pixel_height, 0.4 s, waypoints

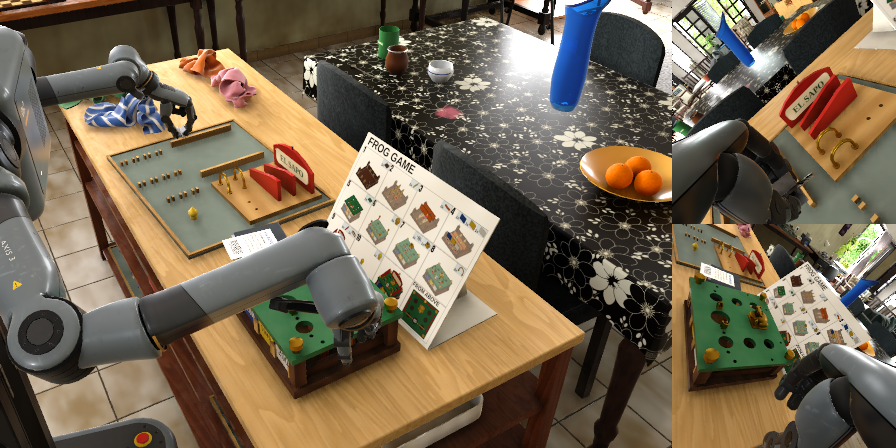R 18 741 727, 0 100 0, 27 0 96, 33, tips 16 22 123, 26 71 124, 6 71 124, -13 40 67. L -408 806 1559, 0 100 0, -91 0 -41, 9, tips 17 -33 123, 25 -58 125, 6 -58 125, -13 -42 56. Base. Camera 983, 0 58 82, 100 1 0

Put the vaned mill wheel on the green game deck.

R350343242t500500500i500501500m500500500r500500500 L211150176500498500491t501492498i500504499m500504499r500500500 B500500500
